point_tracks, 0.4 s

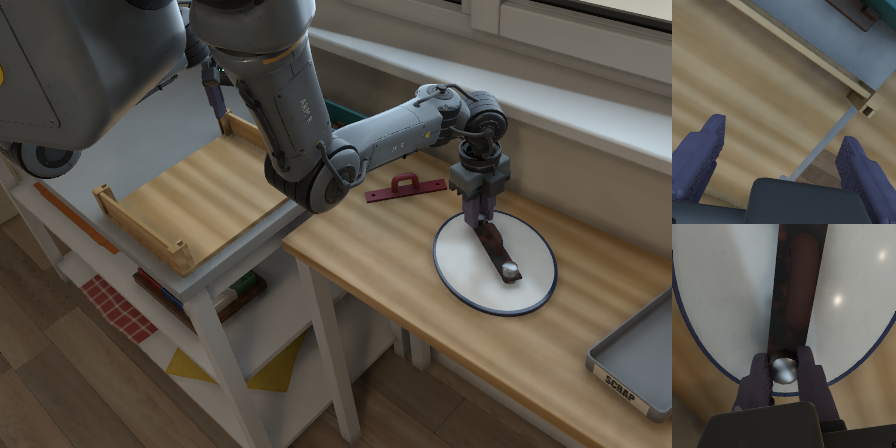R 257 -16 1162, 14 72 68, -85 43 -29, 23. L -177 -213 1238, 14 72 68, 92 16 -36, 94. Base. Camera 1643, -14 -72 -68
0: (478.8, 161.8, 1.081)
1: (487.3, 209.2, 1.168)
2: (468.3, 219.6, 1.155)
10: (227.1, 55.5, 1.156)
11: (269.1, 114.8, 1.217)
12: (217.3, 108.9, 1.258)
base: (0.000, 0.000, 0.000)

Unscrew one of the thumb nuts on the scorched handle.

0: (479.2, 162.8, 1.082)
1: (480.5, 211.8, 1.169)
2: (475.8, 218.8, 1.157)
10: (227.2, 55.6, 1.156)
11: (269.2, 114.9, 1.217)
12: (217.4, 109.0, 1.258)
